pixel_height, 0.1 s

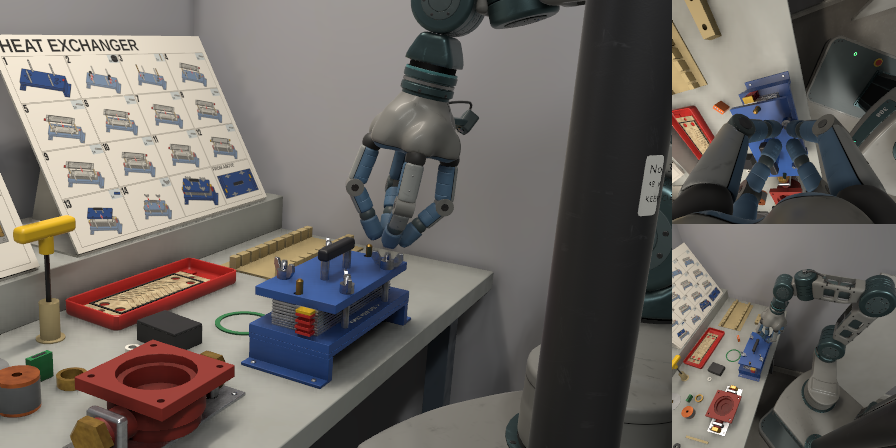R 76 235 867, -17 98 1, 2 1 -100, 16, tips 0 -18 157, 17 0 158, 0 17 158, -17 0 157. Base. Camera 369, 1 26 97, 100 -5 0

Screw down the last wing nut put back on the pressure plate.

R390232128510445499499t500500500i500500500m500500500r500500500 B500500500
